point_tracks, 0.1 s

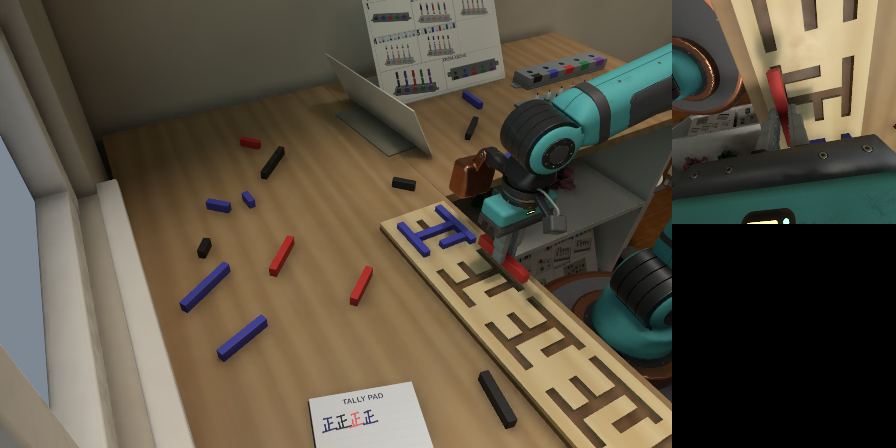R 284 48 832, 0 76 66, -89 30 -34, 13. Base. Camera 644, -1 -75 -66
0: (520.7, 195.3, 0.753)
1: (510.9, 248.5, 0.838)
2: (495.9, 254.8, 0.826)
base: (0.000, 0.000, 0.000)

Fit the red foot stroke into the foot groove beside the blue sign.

0: (518.7, 201.9, 0.761)
1: (506.4, 255.2, 0.844)
2: (497.3, 259.0, 0.837)
